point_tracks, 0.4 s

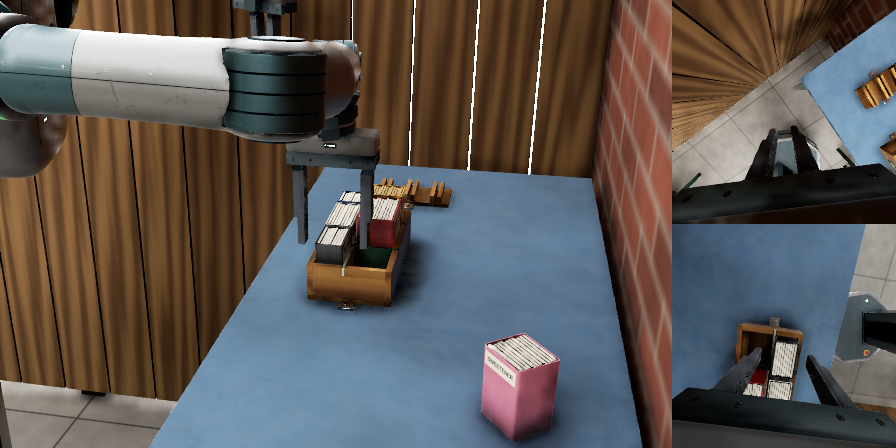R -3 19 1310, 0 92 40, -98 -8 18, 82. L -140 -313 1769, 0 92 40, 78 25 -57, 26. Base. Camera 627, 0 -92 -40
0: (332.4, 160.1, 1.262)
1: (366.4, 238.5, 1.301)
2: (299.4, 233.0, 1.320)
10: (264.1, 8.2, 1.722)
11: (274.4, 70.1, 1.756)
12: (257.7, 66.8, 1.783)
base: (0.000, 0.000, 0.000)

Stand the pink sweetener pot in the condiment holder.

0: (369.6, 150.5, 1.176)
1: (405.0, 232.8, 1.221)
2: (331.8, 231.2, 1.226)
10: (264.0, 8.1, 1.722)
11: (274.3, 70.1, 1.756)
12: (257.5, 66.7, 1.783)
base: (0.000, 0.000, 0.001)
